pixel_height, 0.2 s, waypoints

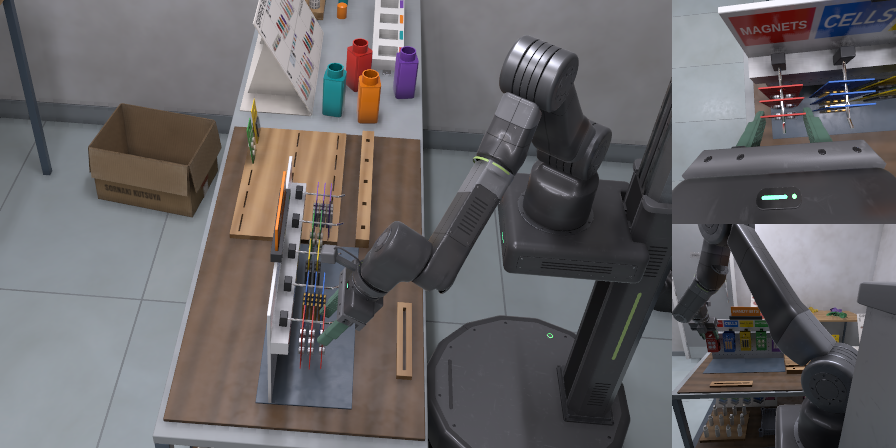R 35 1182 1018, -50 87 2, 5 0 100, 54. Base. Camera 1375, 3 68 73, 100 -4 0

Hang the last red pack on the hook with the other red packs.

R322324191501500500495 B500500500
